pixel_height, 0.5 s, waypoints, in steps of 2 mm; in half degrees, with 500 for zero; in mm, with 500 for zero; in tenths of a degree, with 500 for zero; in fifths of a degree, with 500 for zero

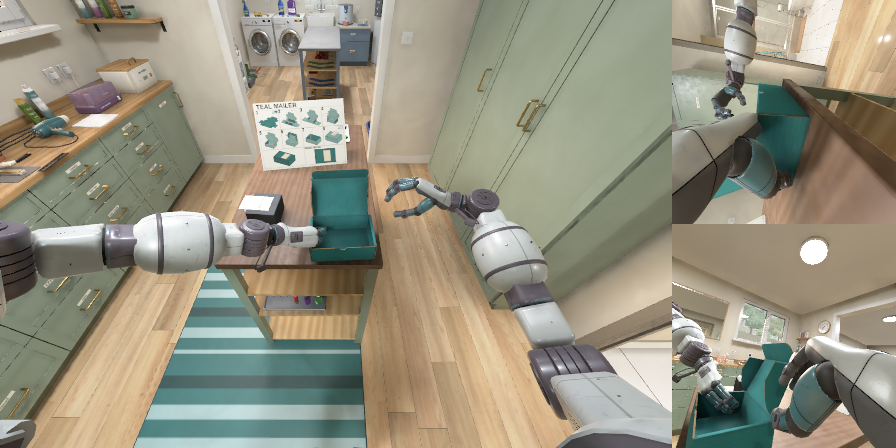R 194 543 592, -80 60 6, -49 -70 52, 40, tips 22 29 153, 30 88 154, 6 91 154. L -90 670 576, 12 66 75, -99 10 8, 4, tips 20 -49 152, 29 -73 154, 6 -74 154. Base. Head 0 47. Camera 1546, 0 73 68, 100 0 0

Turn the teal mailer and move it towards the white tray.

R391215493533489475495t500502500i500497500m500498500 L311235432505502501496t504477491i500515494m500506497 B500500500
